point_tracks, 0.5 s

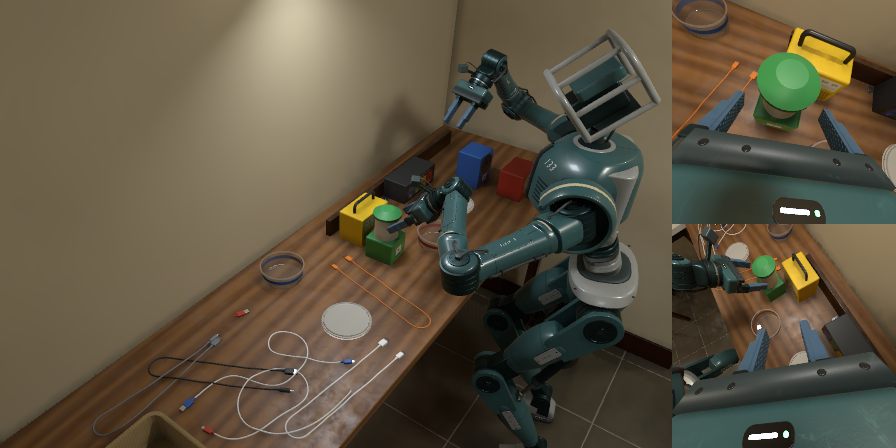R 355 -308 1720, -55 83 12, -58 -47 66, 44. L 184 -14 1648, -65 35 68, 48 -50 72, 104. Base. Camera 1087, 0 -81 -58
0: (476.1, 86.3, 1.706)
1: (460.9, 124.4, 1.699)
2: (445.6, 116.8, 1.742)
10: (430.8, 202.7, 1.566)
11: (407.5, 207.7, 1.692)
12: (390.1, 229.2, 1.603)
base: (0.000, 0.000, 0.000)

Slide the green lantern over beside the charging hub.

0: (476.1, 86.3, 1.707)
1: (460.9, 124.4, 1.699)
2: (445.7, 116.8, 1.742)
10: (417.4, 208.9, 1.602)
11: (395.0, 213.7, 1.727)
12: (377.9, 234.9, 1.637)
